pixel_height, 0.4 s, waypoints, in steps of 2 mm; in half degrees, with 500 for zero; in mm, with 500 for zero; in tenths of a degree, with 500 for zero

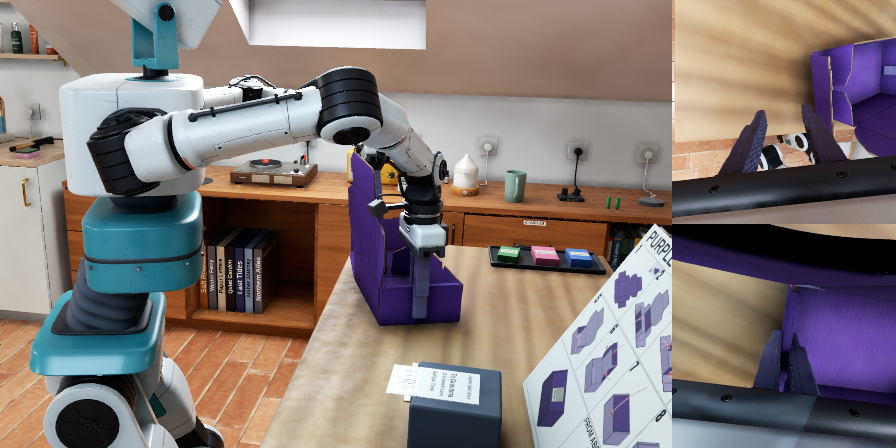R 158 482 1121, 1 100 0, -16 1 99, 9. L 100 423 1505, 9 85 -52, 13 -53 -84, 48. Base. Camera 1350, 1 28 96, 100 -2 0

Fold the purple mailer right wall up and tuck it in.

R416315428500500501497 L378234451481500498500 B500500500
